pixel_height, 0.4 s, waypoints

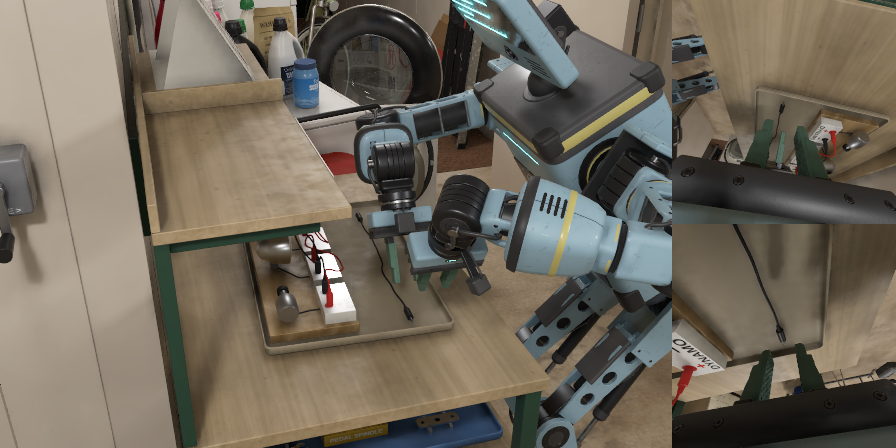R 110 740 1211, 10 88 -47, 98 0 20, 28. L 140 658 1058, -10 86 49, -98 0 -20, 28. Base. Camera 814, -1 46 89, 100 2 0

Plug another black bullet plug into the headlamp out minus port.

R407308019500500500500 L433280156 B500500500
